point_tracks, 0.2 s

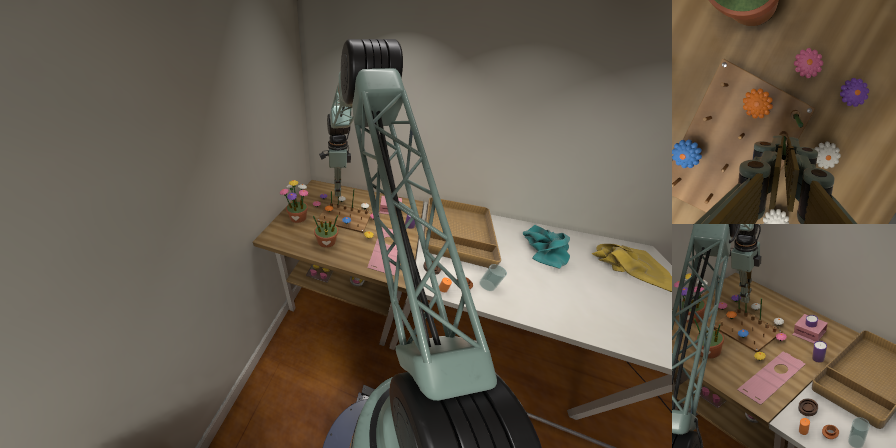R 10 -170 1179, 0 76 65, 1 -65 76, 4. Base. Head -28 40. Camera 740, 0 -77 -64
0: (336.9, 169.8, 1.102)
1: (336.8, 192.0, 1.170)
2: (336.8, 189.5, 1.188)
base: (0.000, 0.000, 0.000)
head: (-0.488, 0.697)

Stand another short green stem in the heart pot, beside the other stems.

0: (336.3, 162.8, 1.073)
1: (336.5, 185.8, 1.142)
2: (336.5, 183.8, 1.157)
